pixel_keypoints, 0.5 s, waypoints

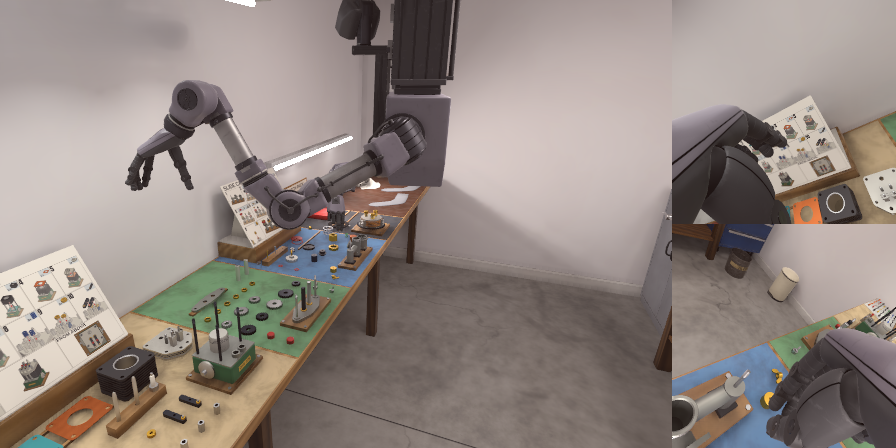R 18 14 1791, 0 94 35, 5 35 -94, 4, tips 15 37 124, 21 57 126, 5 55 125, -11 40 66, -27 38 59. L -402 -94 966, 0 94 35, 99 5 -12, 96, tips 15 12 123, 26 -105 124, 5 -106 125, -16 -106 122, -40 -102 103. Base. Camera 1618, 0 -94 -35

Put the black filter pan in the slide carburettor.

R479460558483494563476500550t500482500i502517499m500519500r500500500l500500500 L322363499353441499307438499 B500500500
